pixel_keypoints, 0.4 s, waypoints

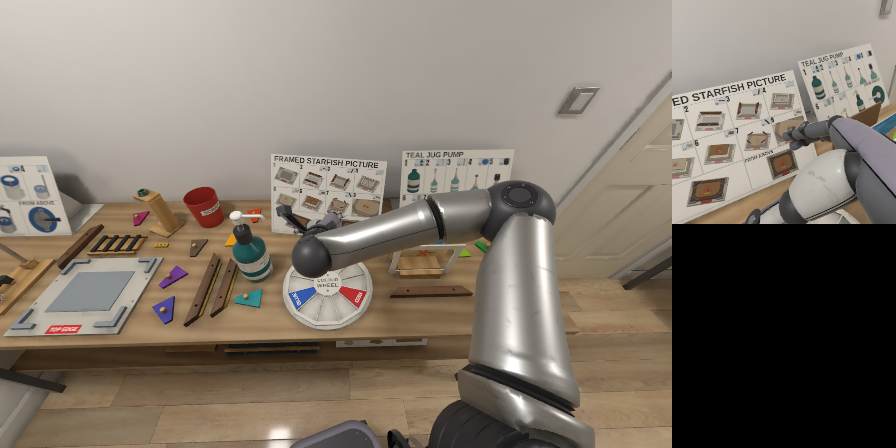R -52 -5 585, -49 -3 87, 80 -43 43, 81, tips 13 -11 103, 20 89 104, 5 90 105, -8 34 56. Base. Camera 699, 0 -70 -71

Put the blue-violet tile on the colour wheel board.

R502498502461509501494483501t500500500r500499500 B500607462
